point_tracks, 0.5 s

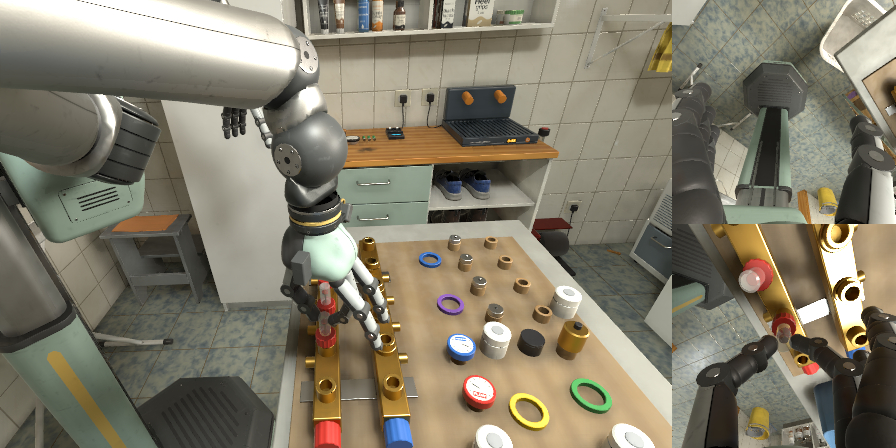R -16 123 467, 4 85 52, 94 13 -30, 10, tips 0 -15 144, 23 78 145, 0 13 146, -23 78 145. L -211 -217 844, 4 85 52, 72 34 -61, 126, tips 0 76 145, 23 -74 147, 0 -74 147, -23 -74 147. Base. Camera 482, -4 -85 -52
0: (316.7, 240.3, 0.405)
1: (312.8, 310.6, 0.472)
2: (333.4, 315.3, 0.463)
3: (0.000, -0.015, 0.144)
4: (0.023, 0.078, 0.145)
5: (0.000, 0.013, 0.146)
6: (-0.023, 0.078, 0.145)
10: (240.7, 83.2, 0.782)
11: (267.2, 140.6, 0.799)
12: (233.7, 129.9, 0.889)
13: (0.000, 0.076, 0.145)
14: (0.023, -0.074, 0.147)
15: (0.000, -0.074, 0.147)
16: (-0.023, -0.074, 0.147)
base: (0.000, 0.000, 0.000)

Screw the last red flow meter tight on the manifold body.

0: (316.6, 239.9, 0.404)
1: (311.7, 310.6, 0.471)
2: (334.1, 315.0, 0.462)
3: (0.000, -0.016, 0.144)
4: (0.023, 0.078, 0.146)
5: (0.000, 0.014, 0.146)
10: (240.5, 83.1, 0.782)
11: (267.1, 140.6, 0.799)
12: (233.6, 129.9, 0.888)
